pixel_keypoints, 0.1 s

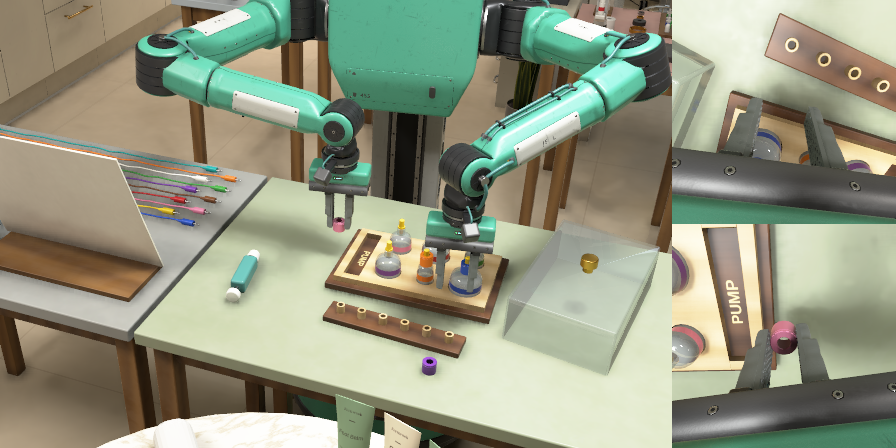R 6 -6 1658, -2 85 53, -98 -11 15, 23. L 203 99 1465, -3 89 46, -98 -11 15, 40. Base. Camera 959, 1 -85 -53

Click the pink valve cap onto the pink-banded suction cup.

R533396488538481489523478488 L613528478589622474625629474 B500500500
